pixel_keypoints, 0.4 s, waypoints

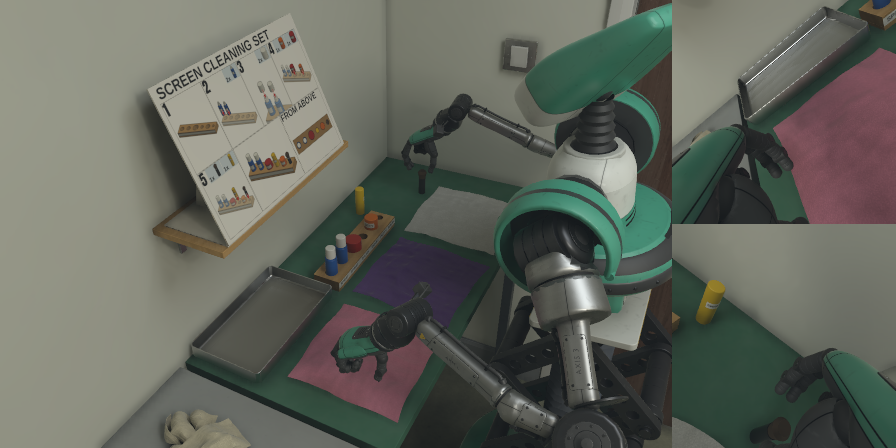R 241 -164 1826, 6 82 57, -86 -24 44, 46, tips 15 16 125, 24 78 125, 7 78 125, -10 40 66, -22 39 60. L 52 282 1237, 7 81 58, 87 24 -43, 47, tips 15 -16 124, 24 -77 125, 7 -78 125, -10 -40 66, -22 -39 60. Base. Camera 1029, -5 -82 -57

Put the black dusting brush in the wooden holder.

R585356509597417508573409510t500500499i500500500m500500499r500500500l501500499 L523648500541724500511707500t500500500i500499500m500501500r500500500l500500499 B500500500
